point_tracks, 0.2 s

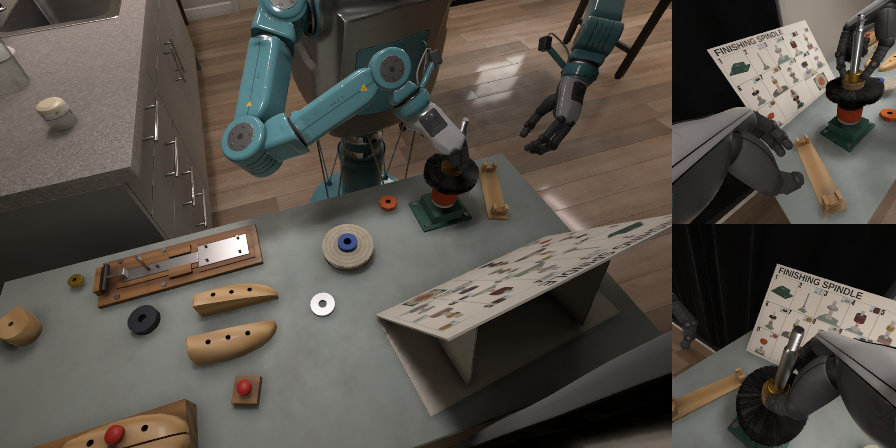R 236 -129 699, 45 36 81, 44 71 -56, 15, tips 15 26 124, 15 66 125, 7 45 63. L 428 -187 778, -41 55 73, 0 -80 60, 33, tips 15 -23 124, 23 -71 125, 7 -71 125. Base. Camera 661, -5 -60 -80
0: (440.9, 122.2, 0.601)
1: (448.1, 152.9, 0.708)
2: (459.0, 163.4, 0.689)
3: (0.015, 0.026, 0.124)
4: (0.015, 0.066, 0.125)
5: (0.007, 0.045, 0.063)
10: (577.8, 94.3, 0.690)
11: (524.4, 130.9, 0.794)
12: (532.4, 146.6, 0.761)
13: (0.015, -0.023, 0.124)
14: (0.023, -0.071, 0.125)
15: (0.007, -0.071, 0.125)
base: (0.000, 0.000, 0.000)

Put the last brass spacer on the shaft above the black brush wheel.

0: (440.8, 122.4, 0.601)
1: (447.7, 152.6, 0.709)
2: (459.4, 164.0, 0.688)
3: (0.015, 0.023, 0.124)
4: (0.015, 0.068, 0.125)
10: (577.7, 94.4, 0.690)
11: (524.4, 130.9, 0.794)
12: (532.4, 146.7, 0.761)
13: (0.016, -0.024, 0.124)
15: (0.007, -0.072, 0.125)
